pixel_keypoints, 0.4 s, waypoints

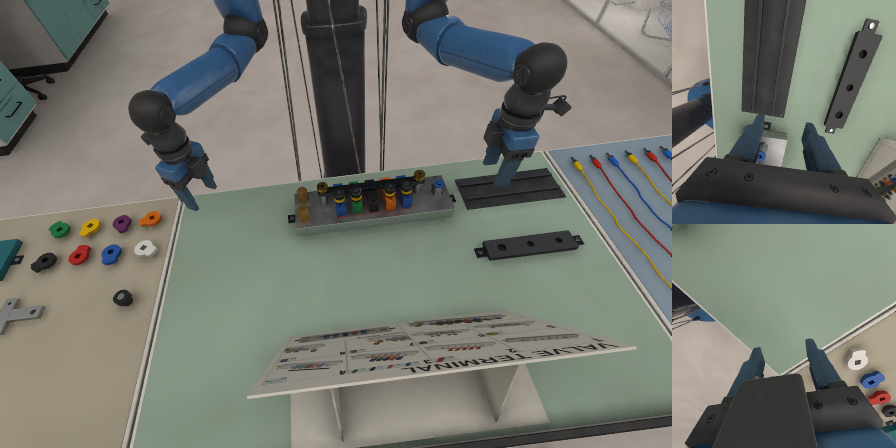R -315 -70 795, 7 59 80, -39 76 -52, 60. L 342 -116 725, 7 60 80, 9 79 -60, 53. Base. Camera 659, -7 -59 -80

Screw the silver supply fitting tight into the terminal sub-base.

R342396500375436500355473500 L690346487685444473654391505 B500500500
